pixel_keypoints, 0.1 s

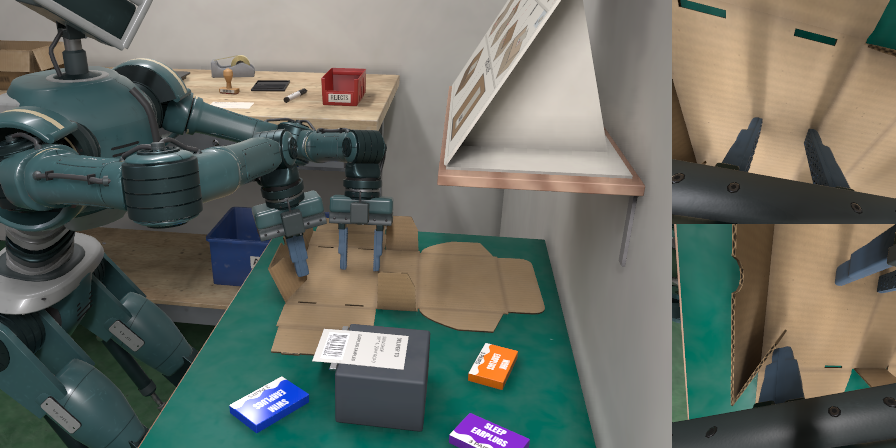R -58 74 1152, 19 91 36, 95 -26 15, 0. L 44 71 1237, -3 99 13, 99 4 -13, 49. Base. Camera 568, -1 -92 -39

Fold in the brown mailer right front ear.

R443468510452566512464562509 L524468504542568504501564505 B500500500
